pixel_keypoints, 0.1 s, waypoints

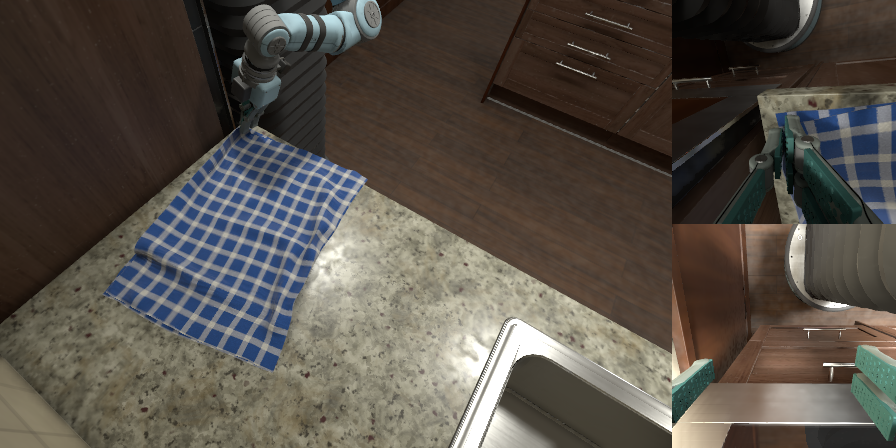R -566 -517 1072, -3 53 85, 82 49 -28, 120. L -195 -224 816, -34 42 84, 71 70 -7, 2. Camera 1527, 3 -53 -85

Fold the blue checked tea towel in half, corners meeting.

R285167500 L421289518414351516410345514
